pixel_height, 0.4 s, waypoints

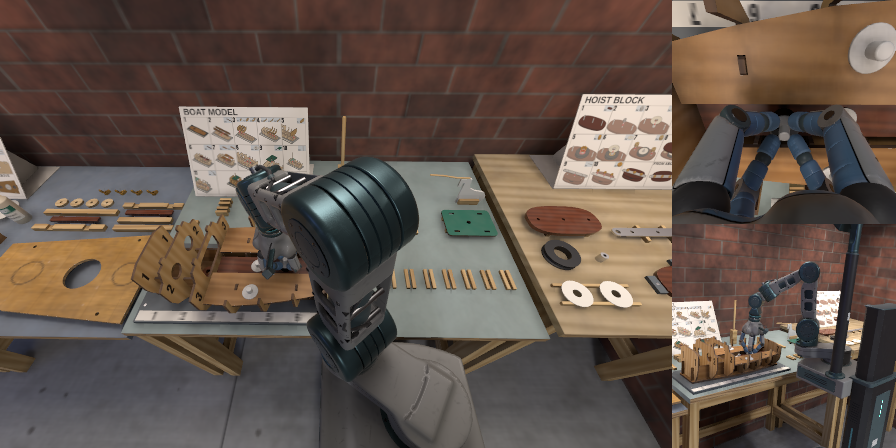R -135 611 365, 0 100 8, -70 -6 71, 21, tips 0 -20 158, 20 0 157, 0 20 158, -20 0 158. Base. Head 0 52. Camera 665, 0 78 62, 100 0 0

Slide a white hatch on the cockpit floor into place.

R284259054500501500490t500505500i495500500m500495500r506500500 B500500500 E502500
